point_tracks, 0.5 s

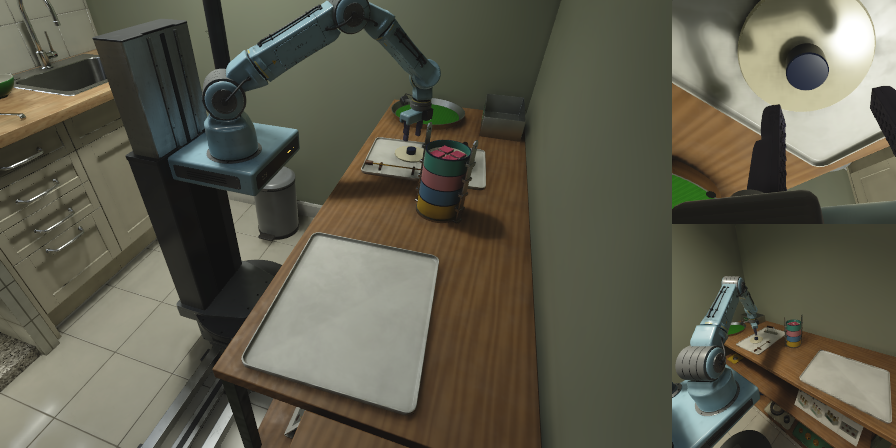R 281 -316 1344, 0 79 62, -77 40 -50, 52. Camera 659, 0 -79 -61
0: (420.7, 97.5, 1.270)
1: (422.9, 128.8, 1.362)
2: (409.1, 134.6, 1.326)

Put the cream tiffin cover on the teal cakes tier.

0: (419.8, 102.1, 1.281)
1: (422.1, 132.8, 1.373)
2: (408.5, 138.8, 1.337)
